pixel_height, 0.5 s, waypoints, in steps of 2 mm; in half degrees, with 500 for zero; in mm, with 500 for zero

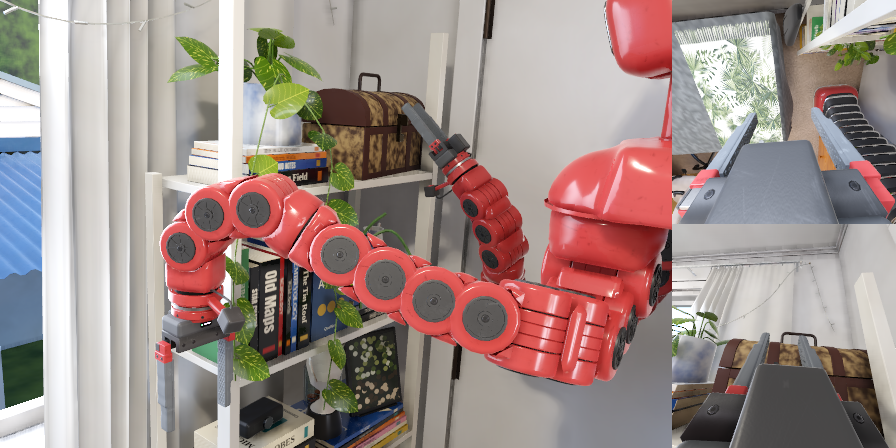R 160 24 1253, -60 -71 37, 52 0 85, 42. L -169 423 740, 0 100 0, 66 0 76, 80. Camera 1657, 1 21 98, 100 -4 0

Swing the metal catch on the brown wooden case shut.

R422072853500501499538 L196407617500500500500
